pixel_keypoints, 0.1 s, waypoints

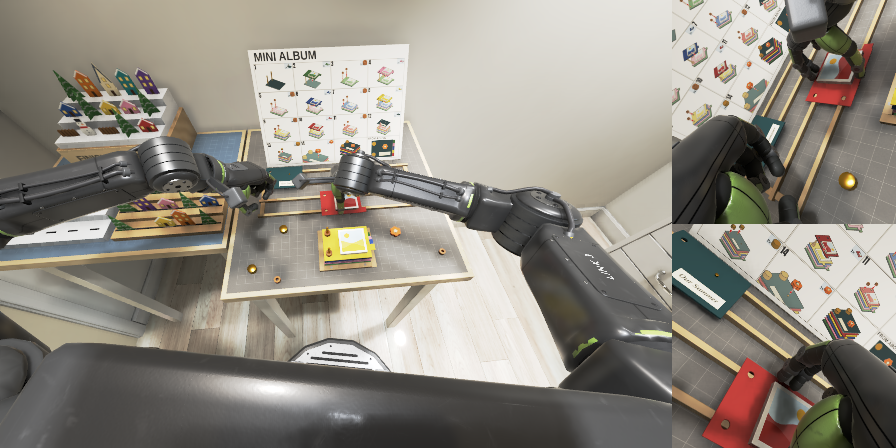R 9 -71 667, 0 53 85, -10 -84 53, 68, tips 15 5 125, 24 88 126, 6 88 125, -10 40 66, -22 39 60. L -173 -46 567, 0 55 84, -54 70 -46, 9, tips 18 -30 106, 18 -64 108, 6 -43 74, -10 -40 66, -21 -39 60. Base. Head 5 57. Camera 547, 0 -55 -84

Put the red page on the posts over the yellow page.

R503415510504480512501445505t500502500i500499500m500499500r500500500l500500500 L408410499421473502428464496t500500500i500500500m500499500l499500500 B500500500 E501499
